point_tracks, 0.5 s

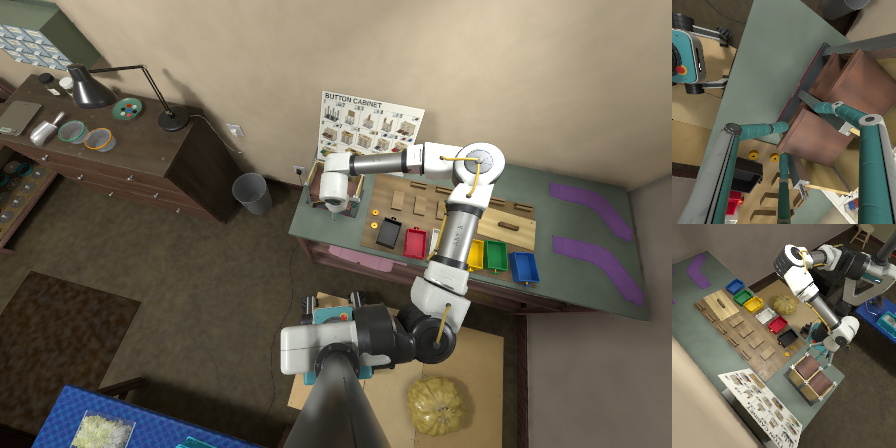R 13 -58 997, 7 14 99, 30 -95 11, 65, tips 0 1 197, 50 29 200, -50 29 199. Base. Camera 1031, 0 -35 -94
0: (336.5, 201.7, 0.879)
1: (335.1, 218.5, 0.992)
2: (341.6, 198.5, 1.002)
3: (0.000, 0.001, 0.197)
4: (0.050, 0.029, 0.200)
5: (-0.050, 0.029, 0.199)
base: (0.000, 0.000, 0.000)

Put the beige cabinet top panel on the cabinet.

0: (334.3, 207.7, 0.871)
1: (333.1, 224.4, 0.984)
2: (339.7, 204.1, 0.994)
3: (0.000, 0.001, 0.196)
4: (0.050, 0.028, 0.199)
5: (-0.050, 0.028, 0.199)
